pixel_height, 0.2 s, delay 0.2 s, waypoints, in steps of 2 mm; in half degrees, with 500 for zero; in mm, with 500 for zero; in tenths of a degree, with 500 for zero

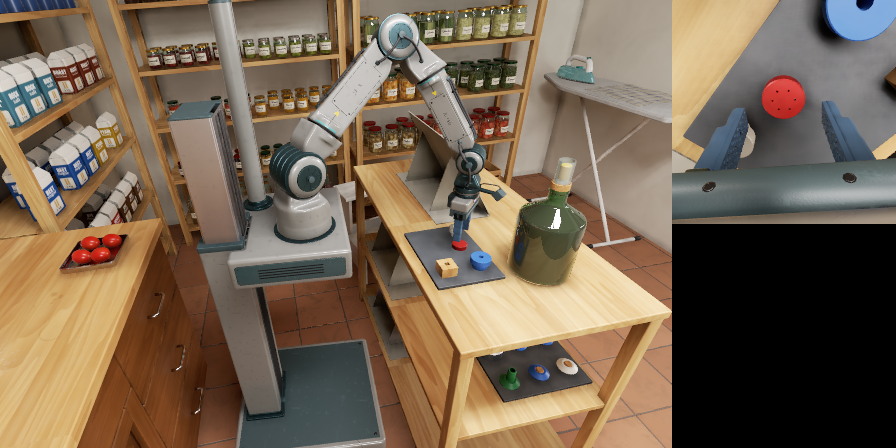R 329 623 922, 0 100 -1, -57 -1 -82, 62. Base. Camera 1488, -3 53 85, 100 6 0

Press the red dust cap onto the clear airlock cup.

R459240415500500500500 B500500500
